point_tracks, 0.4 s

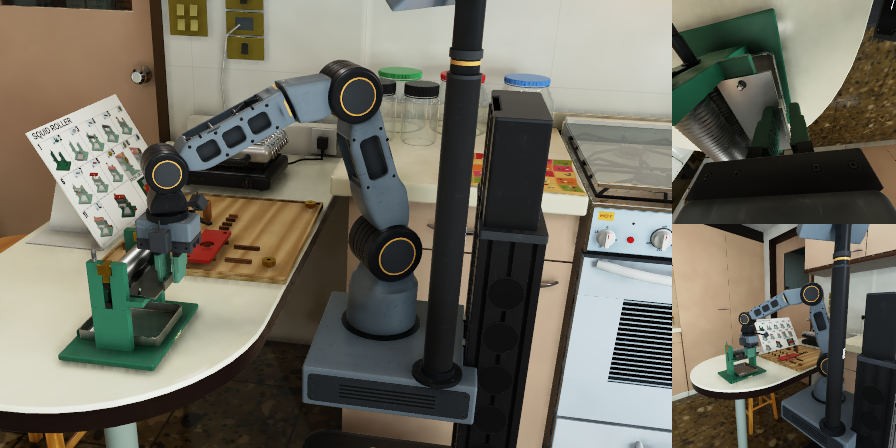R -284 83 1224, -2 92 38, 99 8 -14, 16. Base. Camera 1436, 2 -93 -38
0: (165.9, 206.1, 1.179)
1: (161.0, 269.8, 1.227)
2: (180.9, 271.7, 1.222)
base: (0.000, 0.000, 0.000)

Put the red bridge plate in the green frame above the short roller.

0: (176.6, 190.7, 1.170)
1: (171.3, 255.4, 1.218)
2: (191.3, 257.3, 1.213)
